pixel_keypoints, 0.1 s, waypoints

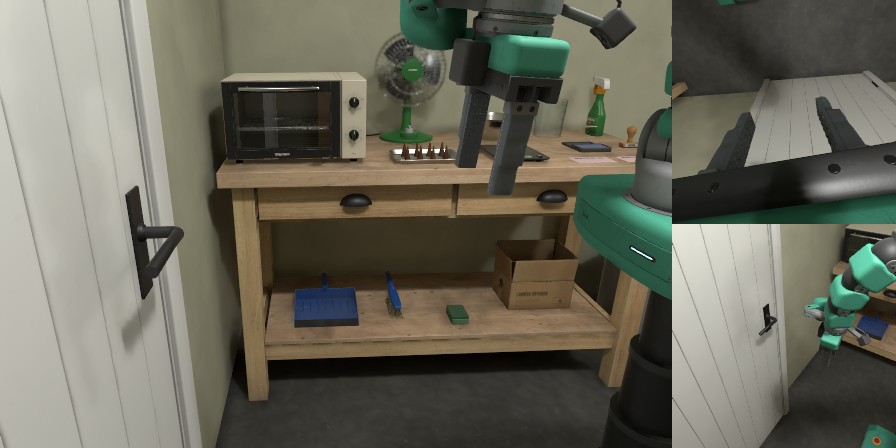R 141 -54 484, -8 91 41, 17 42 -89, 66. Camera 1265, -1 -94 -35

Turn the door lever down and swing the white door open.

R656236520600399522641451537
